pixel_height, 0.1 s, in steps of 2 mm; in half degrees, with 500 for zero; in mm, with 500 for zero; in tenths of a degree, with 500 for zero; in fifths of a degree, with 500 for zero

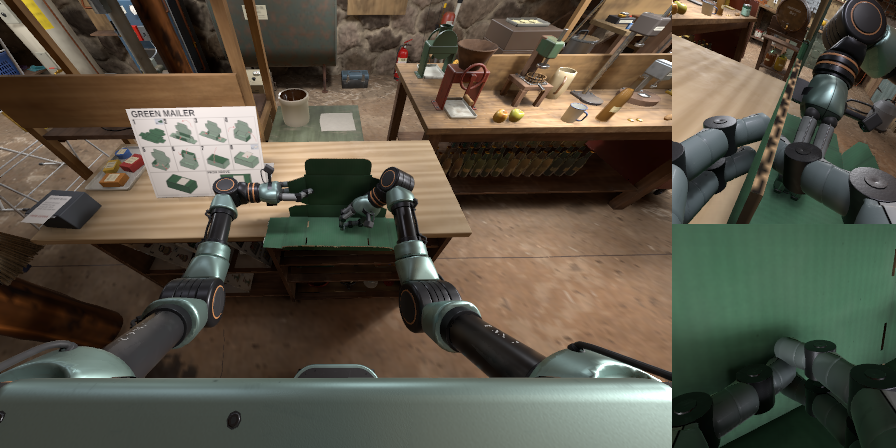R 30 608 454, -57 82 1, -82 -57 -1, 0, tips 0 -2 143, 12 3 147, -12 3 147. L -79 490 490, 99 11 13, 16 -31 -94, 0, tips 0 -5 139, 12 -15 144, -12 -23 145. Base. Head 0 53. Camera 1485, 0 80 60, 100 0 0

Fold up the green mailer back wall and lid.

R344225436499500500500t500500500i500494497m500494497 L310195491497500501500t500482487i500518493m500521492 B500500500
